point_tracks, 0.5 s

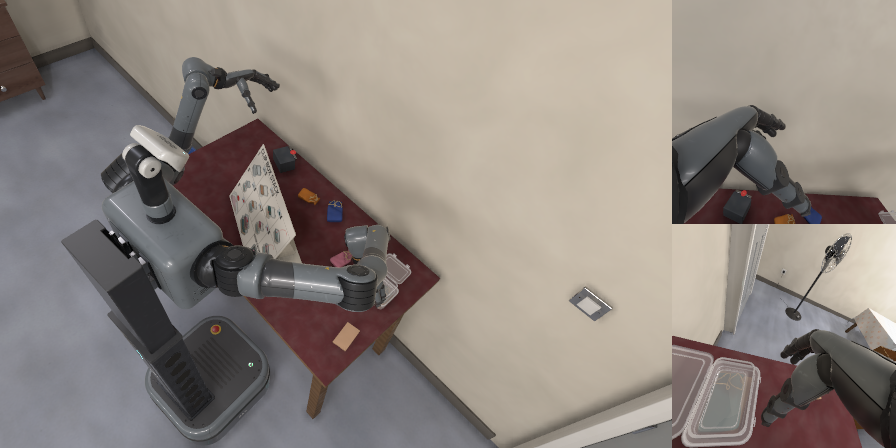R 123 215 1504, 0 47 88, 40 81 -44, 81, tips 17 0 125, 28 96 126, 6 99 125, -13 40 66. L -232 -409 1450, 66 65 38, -52 76 -40, 96, tips 17 13 122, 29 -106 123, 6 -107 125, -18 -107 121. Base. Camera 1476, 10 -57 -81
0: (374.5, 273.7, 1.398)
1: (365.4, 274.2, 1.526)
2: (378.4, 300.5, 1.482)
3: (0.017, 0.000, 0.125)
4: (0.028, 0.096, 0.126)
5: (0.006, 0.099, 0.125)
6: (-0.013, 0.040, 0.066)
10: (235.5, 67.3, 1.404)
11: (252.6, 108.1, 1.427)
12: (273.4, 84.9, 1.473)
13: (0.017, 0.013, 0.122)
14: (0.029, -0.106, 0.123)
15: (0.006, -0.107, 0.125)
16: (-0.018, -0.107, 0.121)
base: (0.000, 0.000, 0.000)

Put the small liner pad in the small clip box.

0: (356.6, 302.5, 1.381)
1: (357.2, 304.1, 1.506)
2: (350.8, 329.4, 1.458)
3: (0.017, 0.005, 0.125)
4: (0.028, 0.089, 0.125)
5: (0.006, 0.090, 0.124)
6: (-0.013, 0.041, 0.067)
10: (235.8, 67.3, 1.405)
11: (252.8, 108.1, 1.427)
12: (273.6, 84.9, 1.474)
14: (0.029, -0.106, 0.124)
